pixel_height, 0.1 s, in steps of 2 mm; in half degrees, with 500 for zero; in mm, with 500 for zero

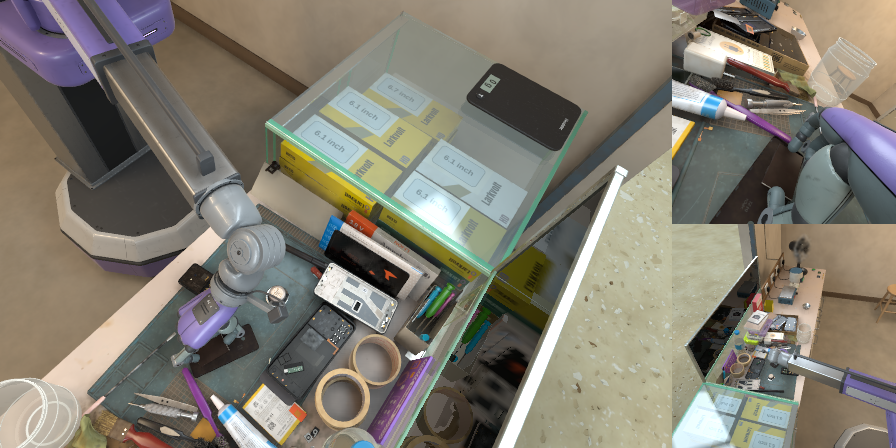R -119 726 153, 6 98 -16, -83 -4 -56, 21, tips 16 19 106, 16 78 105, 7 32 76, -8 29 70, -16 30 60. Camera 1498, 11 86 50, 99 -13 0

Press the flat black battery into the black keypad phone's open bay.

R212342390500476499485t500505499i501493498m500499496r500499496l500500498
